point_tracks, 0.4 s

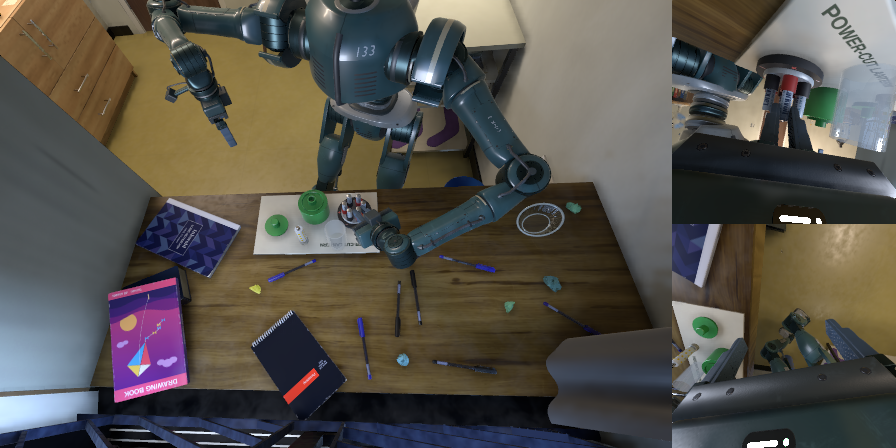R -309 -273 874, 9 44 89, -39 -81 44, 110. L 67 -33 858, -37 -45 81, -87 47 -13, 13. Base. Camera 839, -9 -43 -90
0: (206.2, 91.9, 0.767)
1: (231.4, 142.5, 0.845)
2: (220.5, 111.7, 0.902)
10: (380.1, 231.5, 0.761)
11: (354.1, 213.7, 0.856)
12: (364.2, 208.2, 0.860)
base: (0.000, 0.000, 0.000)

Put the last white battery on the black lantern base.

0: (206.1, 91.9, 0.767)
1: (231.4, 142.6, 0.845)
2: (220.4, 111.8, 0.902)
10: (379.8, 233.4, 0.769)
11: (356.0, 214.6, 0.866)
12: (362.1, 211.3, 0.868)
